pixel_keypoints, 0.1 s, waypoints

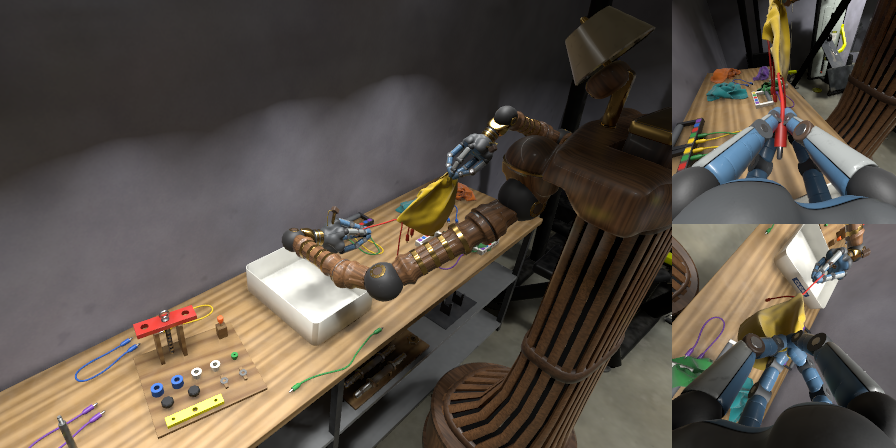R 449 -186 1718, -65 75 13, -61 -62 50, 0, tips 0 -4 177, 9 5 178, 6 15 169, -9 12 178. L 108 33 1673, 90 -8 43, 41 -24 -88, 0, tips 0 6 182, 10 -2 184, -1 -9 182, -11 0 182. Base. Camera 1170, 5 -84 -54

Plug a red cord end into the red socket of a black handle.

R638389499619429498613423501t500528479i458495464m494482487r543488465 L499515500529511500527513500t500460472i444503455m501551456r550500456 B500500500
